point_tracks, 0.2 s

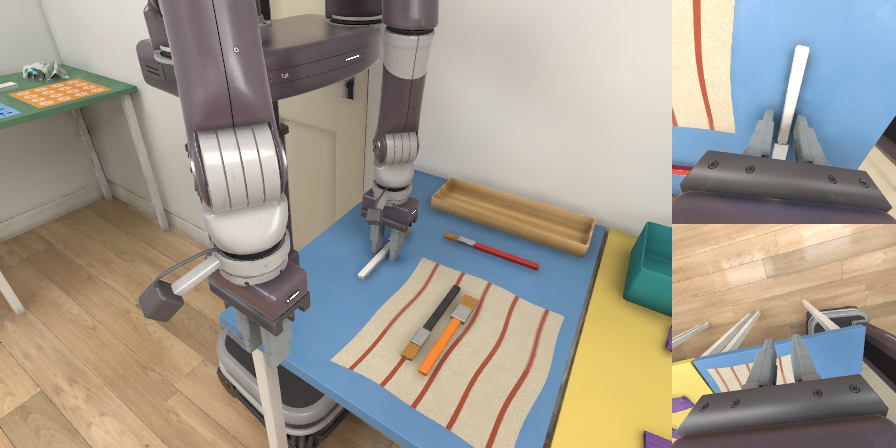R -77 135 448, 0 81 58, -79 -36 50, 24. L 100 49 802, 0 81 58, -82 -34 47, 30. Base. Camera 518, 0 -82 -58
0: (253.2, 263.1, 0.378)
1: (280.0, 354.3, 0.437)
2: (252.1, 334.2, 0.459)
10: (389.8, 196.5, 0.732)
11: (374.2, 243.0, 0.814)
12: (396.1, 252.2, 0.791)
base: (0.000, 0.000, 0.000)

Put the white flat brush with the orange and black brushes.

0: (253.5, 263.4, 0.377)
1: (280.3, 354.7, 0.437)
2: (252.4, 334.5, 0.459)
10: (390.0, 196.4, 0.732)
11: (380.8, 245.6, 0.807)
12: (389.6, 249.2, 0.798)
